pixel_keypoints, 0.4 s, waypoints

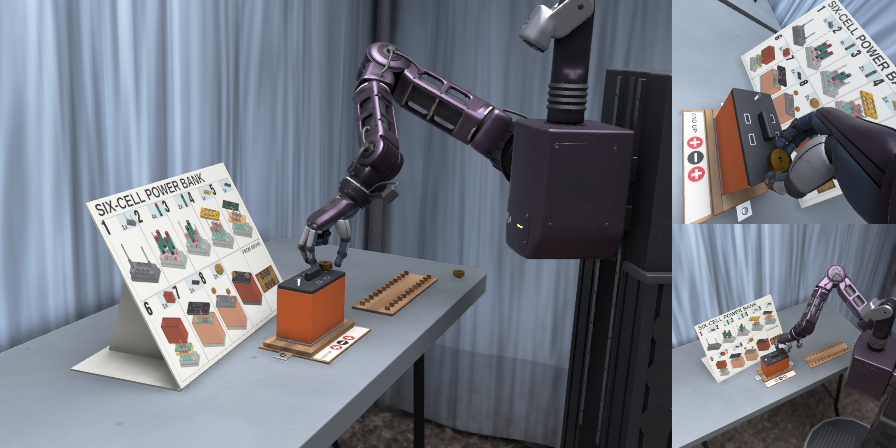R -17 66 1349, -3 97 24, -96 4 -28, 28, tips 12 19 104, 20 60 105, 5 60 105, -9 33 55, -18 33 49. Base. Camera 505, 3 -97 -23

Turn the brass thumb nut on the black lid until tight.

R491454501499551504480557498t500504500i500496500m500494500r500500500l501500500 B500500500
